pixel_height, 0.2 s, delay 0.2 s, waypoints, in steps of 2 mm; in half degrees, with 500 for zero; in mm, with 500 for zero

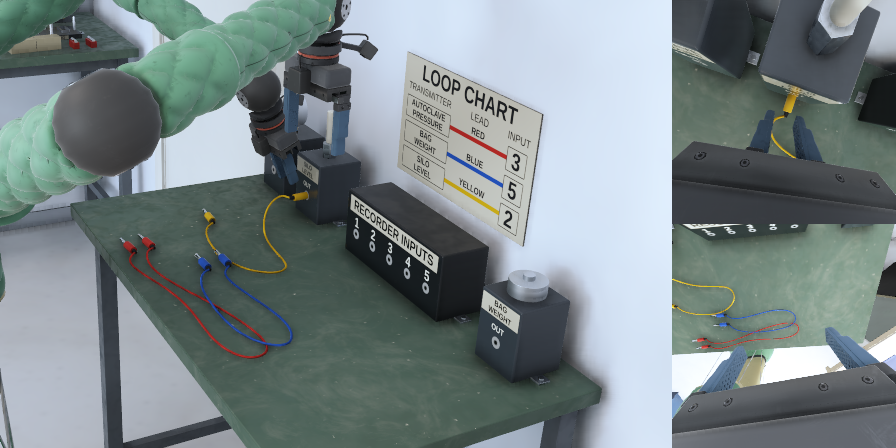R -4 538 1501, 0 100 0, 62 0 -78, 110. L -56 783 1938, 30 93 22, 59 0 -81, 28. Camera 1704, 2 42 91, 100 -6 0

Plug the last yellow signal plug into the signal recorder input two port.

R313135583500500500500 L269174461499467500500
